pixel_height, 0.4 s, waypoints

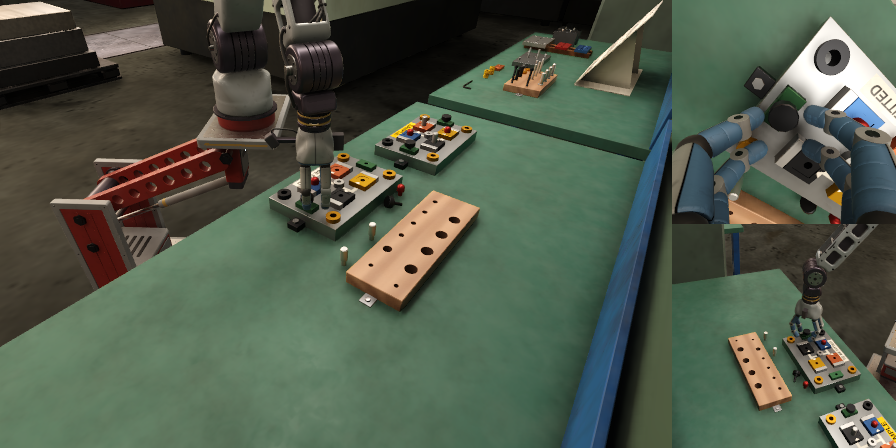R -33 443 667, 0 100 0, -6 0 100, 35, tips 18 -25 147, 18 26 147, -18 25 147, -18 -25 146. Base. Camera 503, 1 61 79, 100 -2 0

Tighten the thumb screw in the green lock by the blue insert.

R315194060500478500500t500500500i500500500m500499500r500500500 B500500500
